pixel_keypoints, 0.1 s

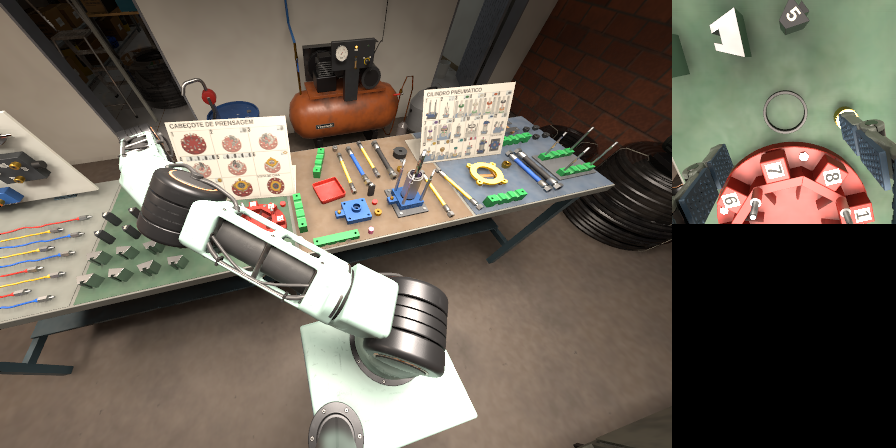R -451 -31 752, 1 58 82, -25 -79 56, 103. Base. Camera 702, 0 -58 -82

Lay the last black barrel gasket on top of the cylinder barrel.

R349452518366503529368473503
